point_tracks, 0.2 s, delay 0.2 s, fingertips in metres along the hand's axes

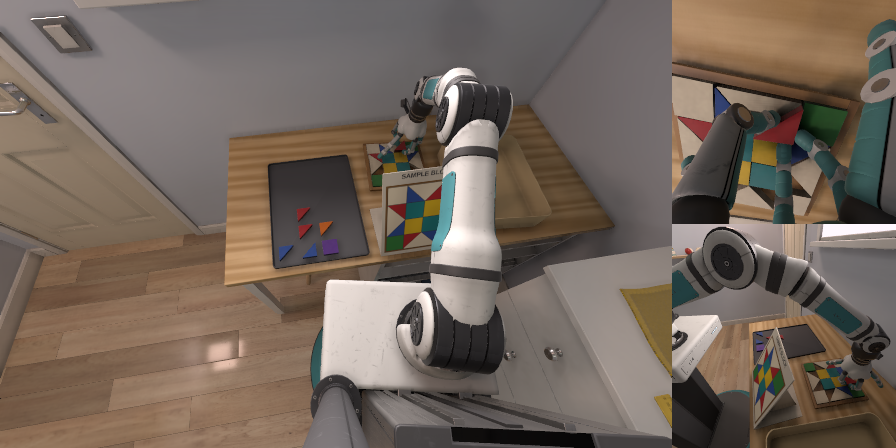R 257 -300 1033, -8 39 92, 77 61 -19, 26, tips 0 -21 147, 107 -34 134, 12 17 147, -13 18 146, -106 -35 135. Base. Camera 818, 0 -46 -89
0: (412.6, 122.2, 0.923)
1: (396.9, 141.8, 1.037)
2: (406.7, 148.5, 1.028)
3 thumb: (0.000, -0.021, 0.147)
4 index: (0.107, -0.034, 0.134)
5 middle: (0.012, 0.017, 0.147)
6 ring: (-0.013, 0.018, 0.146)
7 little: (-0.106, -0.035, 0.135)
base: (0.000, 0.000, 0.000)

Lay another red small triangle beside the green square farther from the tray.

0: (412.5, 122.3, 0.924)
1: (398.0, 142.9, 1.038)
2: (407.1, 148.7, 1.029)
3 thumb: (0.000, -0.019, 0.146)
5 middle: (0.010, 0.016, 0.146)
6 ring: (-0.012, 0.017, 0.146)
7 little: (-0.109, -0.036, 0.132)
